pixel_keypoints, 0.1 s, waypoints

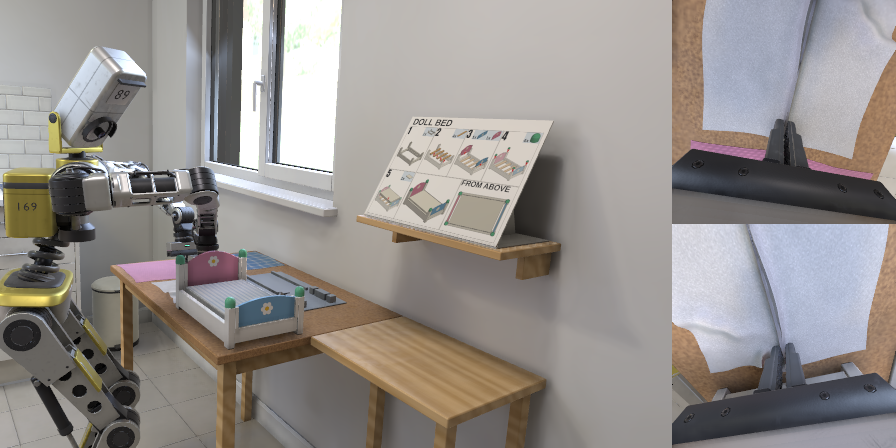R -395 214 1702, 1 100 10, 82 -6 57, 7. L -508 179 1859, 5 100 2, -81 5 -58, 4. Base. Camera 547, 6 -98 -18

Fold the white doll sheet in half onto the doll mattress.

R372545500370603501375601498 L349526500346579499355578502 B500500500
